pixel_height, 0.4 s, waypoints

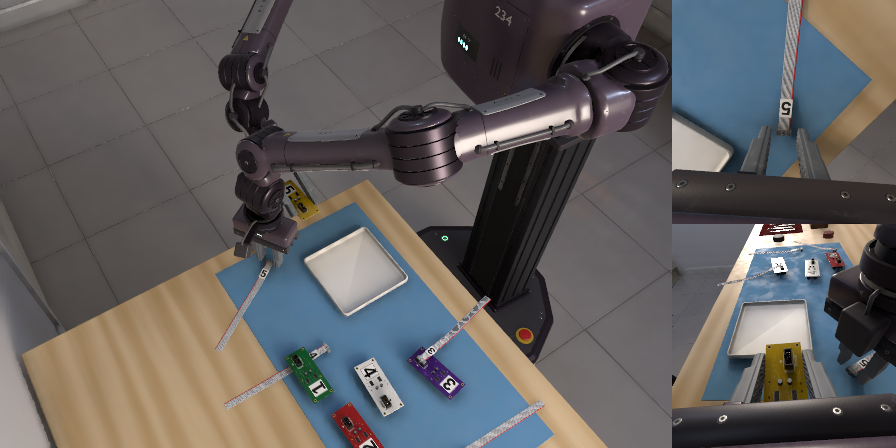R -61 981 772, 52 51 -69, -80 0 -60, 39. L -124 1043 692, 0 100 1, -91 -1 42, 27. Base. Camera 1069, 0 80 59, 100 0 0

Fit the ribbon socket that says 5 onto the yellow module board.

R301204088500500500490 L269258019499499500473 B500500500
